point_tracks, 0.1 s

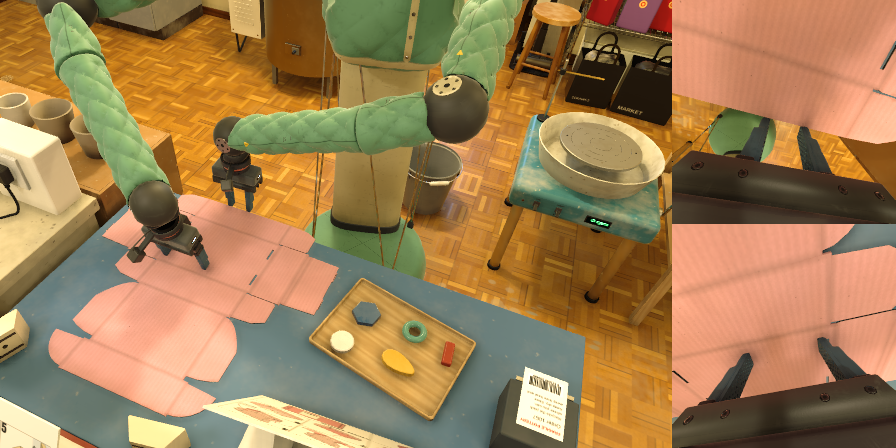R -340 73 1134, 3 54 84, -93 -30 23, 90. L -242 -51 1274, -6 70 71, -94 -27 19, 40. Camera 888, 5 -71 -71
0: (167.5, 227.3, 1.033)
1: (205.4, 263.2, 1.121)
2: (163.5, 248.0, 1.146)
10: (235.5, 165.8, 1.189)
11: (228.8, 199.8, 1.280)
12: (250.2, 206.0, 1.269)

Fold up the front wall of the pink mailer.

0: (170.5, 231.0, 1.046)
1: (208.3, 265.6, 1.135)
2: (166.8, 250.5, 1.160)
10: (234.2, 167.1, 1.185)
11: (227.3, 201.0, 1.276)
12: (248.9, 207.3, 1.265)
